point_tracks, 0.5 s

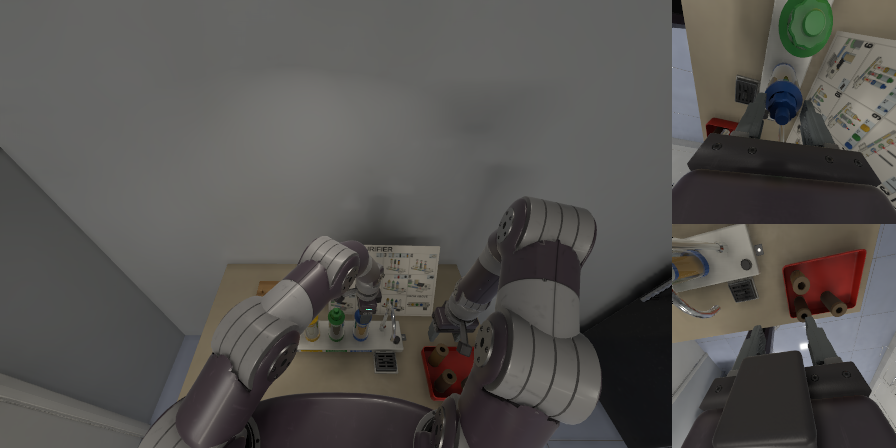R 305 315 741, 0 71 70, 100 0 0, 59. L 90 290 865, 0 72 69, -9 -69 72, 49. Base. Camera 1018, 0 -71 -70
0: (456.4, 314.4, 0.657)
1: (428.8, 334.3, 0.741)
2: (456.7, 334.4, 0.741)
10: (365.3, 291.3, 0.781)
11: (360.7, 301.4, 0.889)
12: (364.1, 320.8, 0.840)
base: (0.000, 0.000, 0.000)

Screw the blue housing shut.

10: (365.3, 291.5, 0.781)
11: (352.3, 308.3, 0.871)
12: (372.7, 313.8, 0.857)
